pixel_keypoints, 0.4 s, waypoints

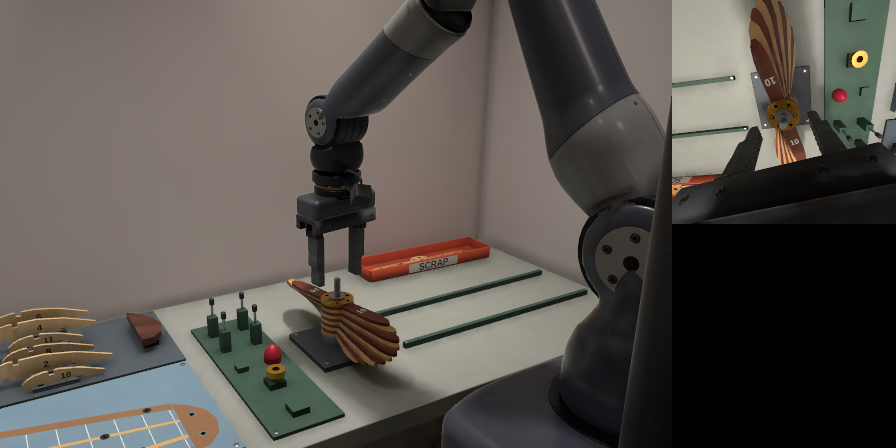R 1 70 940, 0 95 31, -77 20 -61, 60. Base. Camera 476, 0 -95 -30

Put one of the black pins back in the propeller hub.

R454429519466542501446548537 B500500500
